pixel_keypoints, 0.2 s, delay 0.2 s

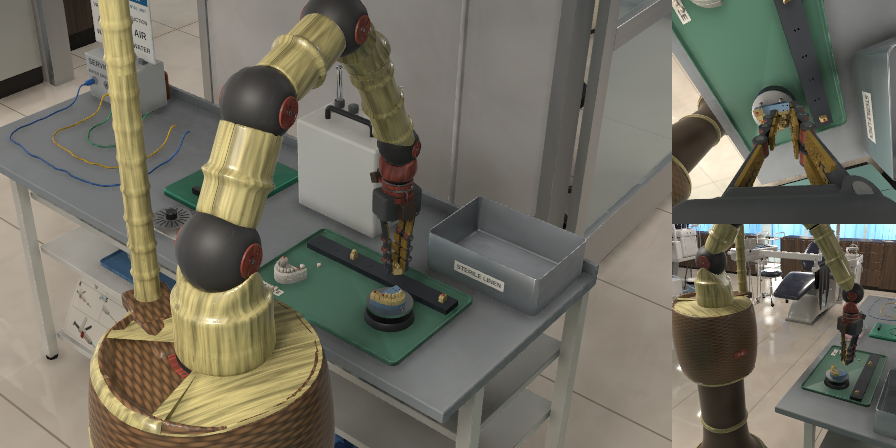R 123 78 2147, 0 84 54, 86 -27 43, 18. Base. Camera 1355, 0 -84 -54

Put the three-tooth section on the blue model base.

R565498498556572500570568495 B500500500
